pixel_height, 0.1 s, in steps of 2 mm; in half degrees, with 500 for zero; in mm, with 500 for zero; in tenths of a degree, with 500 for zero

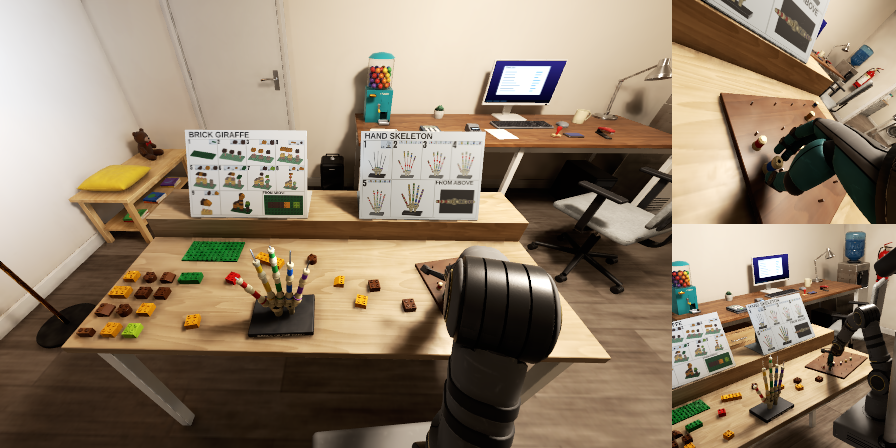R 321 613 462, -10 99 10, 74 0 68, 24, tips 12 21 104, 20 57 105, 6 58 105. Base. Camera 1415, 0 62 79, 100 0 0

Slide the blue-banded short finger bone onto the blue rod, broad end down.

R447293398500500500501t500500500i500499500m500500500 B500500500
